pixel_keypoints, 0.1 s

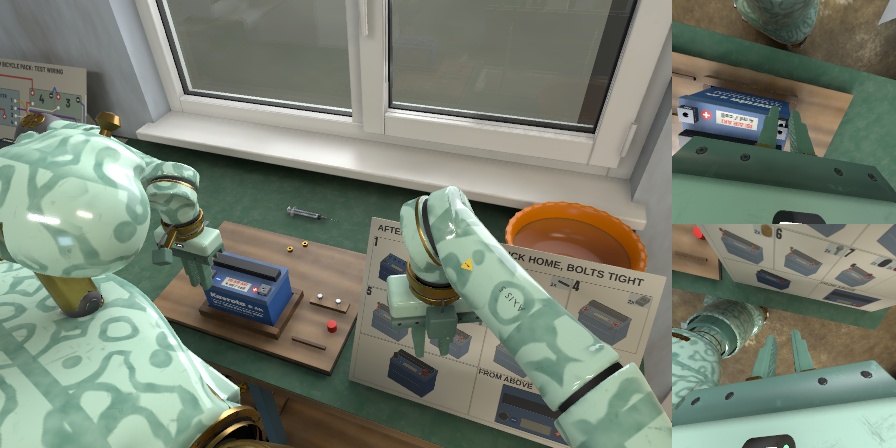R 127 162 630, 8 75 65, 100 -9 -2, 21. L -255 107 894, 5 79 61, -92 -20 34, 16. Base. Camera 772, -8 -75 -66

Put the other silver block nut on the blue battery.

R598590499 L346516489357582497372589497 B500500500
